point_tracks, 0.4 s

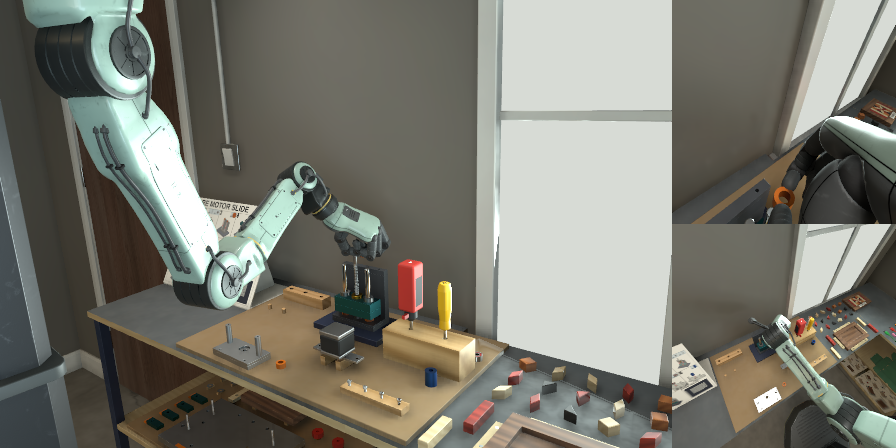R 70 79 1363, 14 80 59, 97 2 -25, 7, tips 23 36 129, 24 72 131, 8 53 81, -13 49 73. Base. Camera 641, -6 -96 -26
0: (358.7, 215.9, 1.292)
1: (358.9, 256.0, 1.367)
2: (370.1, 256.4, 1.360)
3: (0.023, 0.036, 0.129)
4: (0.024, 0.072, 0.131)
5: (0.008, 0.053, 0.081)
6: (-0.013, 0.049, 0.073)
base: (0.000, 0.000, 0.000)

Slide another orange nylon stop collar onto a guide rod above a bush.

0: (360.7, 219.7, 1.302)
1: (362.8, 259.4, 1.375)
2: (370.9, 259.6, 1.370)
3: (0.023, 0.039, 0.128)
4: (0.025, 0.068, 0.129)
5: (0.008, 0.053, 0.080)
6: (-0.013, 0.050, 0.071)
